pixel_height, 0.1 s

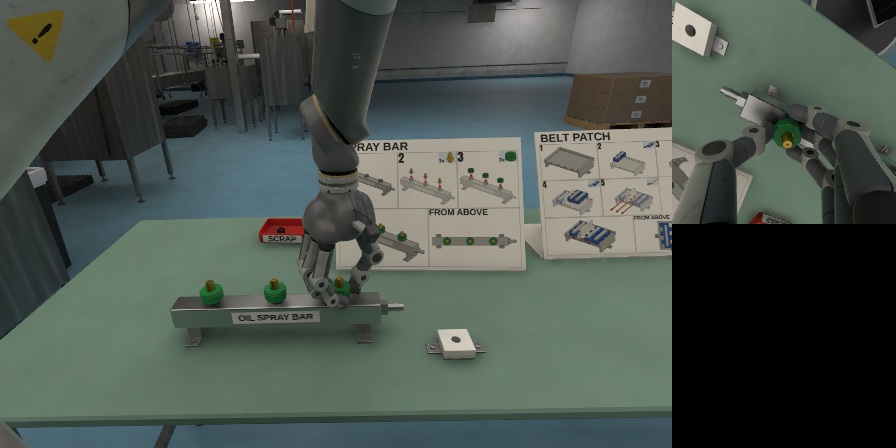R -3 363 528, 0 100 0, -91 0 -42, 30, tips 0 -24 175, 30 14 175, 0 30 179, -30 14 175. Base. Camera 458, -2 42 91, 100 4 0

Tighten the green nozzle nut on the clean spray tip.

R340285096501548500485t500511497i500502501m500486497r500502501 B500500500
